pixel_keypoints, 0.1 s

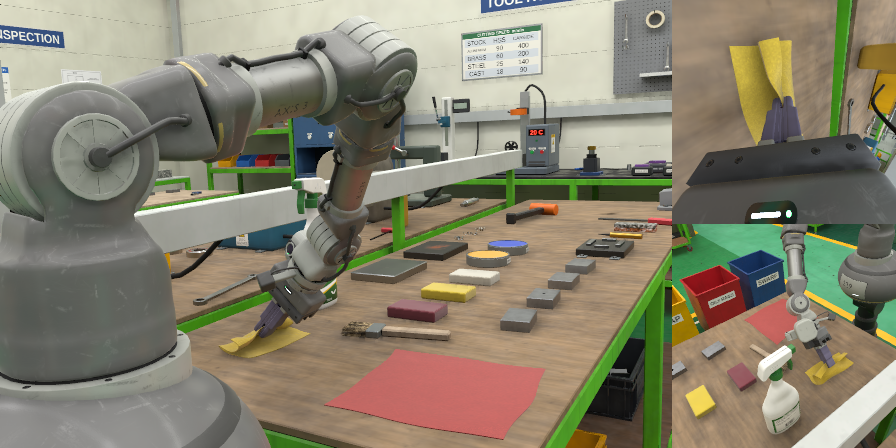R -122 180 1137, -53 71 46, -66 -69 30, 3. Camera 1213, -5 -99 -14

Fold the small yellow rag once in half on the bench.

R464584500438668497420636504
